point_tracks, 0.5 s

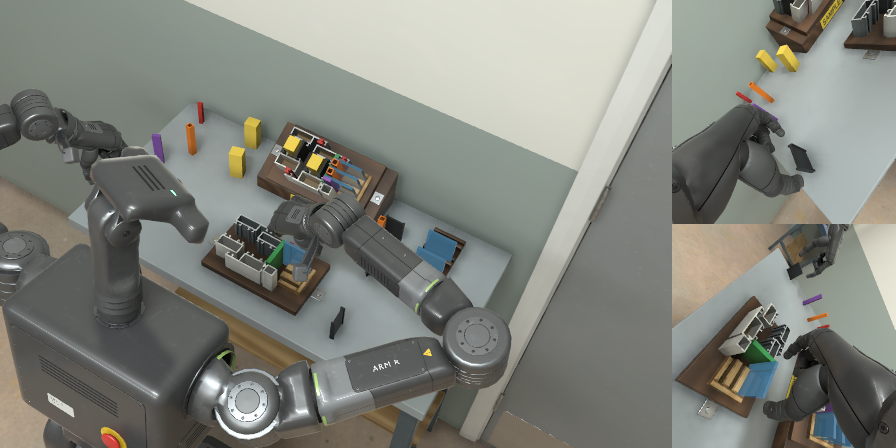R -73 33 1468, 10 36 93, -87 -43 26, 45, tips 15 6 125, 15 88 125, 6 44 74, -10 40 65, -21 39 60. L -458 -107 1585, -7 62 78, -82 41 -40, 41, tips 15 -9 125, 15 -85 126, 6 -44 75, -9 -40 65, -21 -39 60. Base. Camera 1277, 7 -62 -78
0: (285.8, 216.8, 1.357)
1: (311.0, 248.0, 1.459)
2: (281.4, 233.0, 1.476)
3: (0.015, 0.006, 0.125)
4: (0.015, 0.088, 0.125)
5: (0.006, 0.044, 0.074)
6: (-0.010, 0.040, 0.065)
7: (-0.021, 0.039, 0.060)
10: (99.2, 127.8, 1.492)
11: (94.9, 176.2, 1.573)
12: (122.9, 164.7, 1.597)
13: (0.015, -0.009, 0.125)
14: (0.015, -0.085, 0.126)
15: (0.006, -0.044, 0.075)
16: (-0.009, -0.040, 0.065)
17: (-0.021, -0.039, 0.060)
base: (0.000, 0.000, 0.000)

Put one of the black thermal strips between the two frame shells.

0: (297.4, 211.9, 1.356)
1: (321.2, 245.1, 1.457)
2: (291.7, 230.1, 1.475)
7: (-0.021, 0.039, 0.059)
